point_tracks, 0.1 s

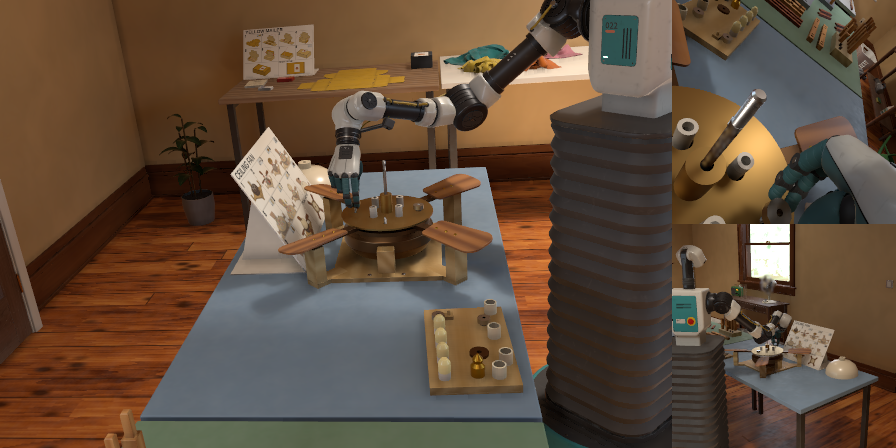R 46 -59 1758, 10 92 38, -21 40 -89, 18, tips 14 30 124, 24 64 125, 6 62 125, -10 43 56, -22 42 50. Base. Camera 1524, -9 -92 -38
0: (349.1, 153.3, 1.712)
1: (355.0, 196.6, 1.775)
2: (352.2, 202.2, 1.741)
3: (0.014, 0.030, 0.124)
4: (0.024, 0.064, 0.125)
5: (0.006, 0.062, 0.125)
6: (-0.010, 0.043, 0.056)
7: (-0.022, 0.042, 0.050)
base: (0.000, 0.000, 0.000)

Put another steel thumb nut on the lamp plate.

0: (349.2, 155.4, 1.714)
1: (354.5, 199.7, 1.770)
2: (352.9, 203.1, 1.750)
3: (0.015, 0.040, 0.121)
4: (0.023, 0.058, 0.124)
5: (0.006, 0.058, 0.123)
7: (-0.021, 0.042, 0.050)
